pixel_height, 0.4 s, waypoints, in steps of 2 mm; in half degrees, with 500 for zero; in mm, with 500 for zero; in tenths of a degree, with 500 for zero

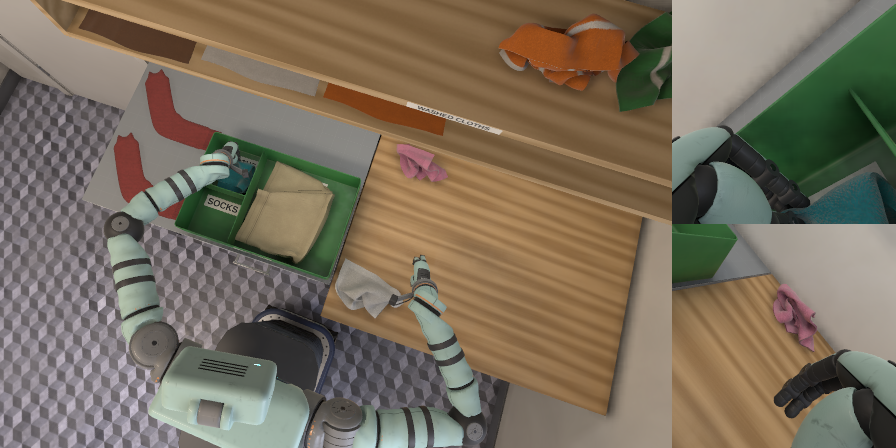R 228 1144 95, 0 100 0, 22 0 98, 44, tips 13 11 104, 18 67 105, 4 68 105. L -332 1230 482, 0 100 -2, -2 -2 -100, 0, tips 6 -28 104, 18 -38 104, 3 -44 107. Base. Camera 2073, 0 98 21, 100 0 0

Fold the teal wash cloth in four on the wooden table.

R414272464500500500501t500499500i500500500m500500500 L239157413493503500499t510466484i496519489m502515491 B500500500
